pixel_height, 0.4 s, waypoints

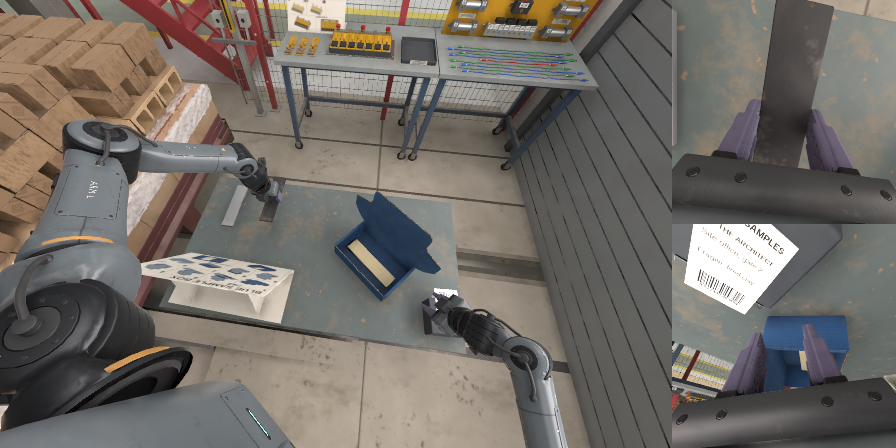R 296 759 129, -14 87 47, -74 22 -64, 40. L -251 780 536, 4 96 26, 99 0 -16, 49. Base. Head 41 62. Camera 893, 0 88 47, 100 0 0

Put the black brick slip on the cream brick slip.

R432302134500500500500 L300213132499466500490 B500500500
